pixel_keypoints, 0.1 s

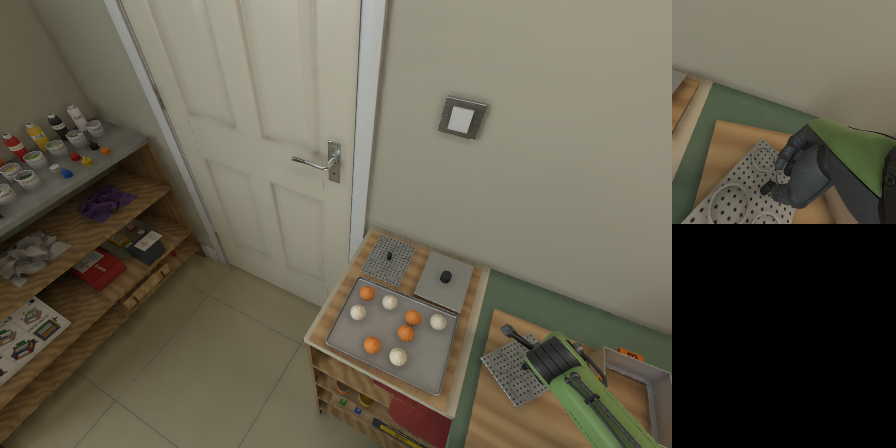R 452 306 738, 2 65 76, 85 -41 33, 19, tips 15 30 125, 24 64 125, 7 64 126, -10 40 66. Base. Camera 822, 0 -67 -74

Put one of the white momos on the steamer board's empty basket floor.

R719669502686711496701688506t500488499i500512500m500512499r500500499
